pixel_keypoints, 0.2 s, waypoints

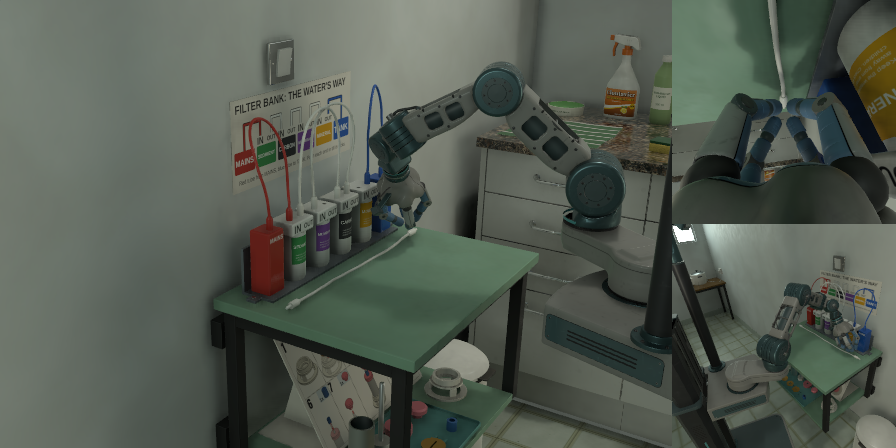R 169 -14 1990, 20 62 76, -20 -73 65, 16, tips 0 -16 158, 18 0 158, 0 18 158, -18 0 157. Camera 719, 1 -94 -34

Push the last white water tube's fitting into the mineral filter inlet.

R564451511572507512570494509t500501500i498500500m500498500r502500500
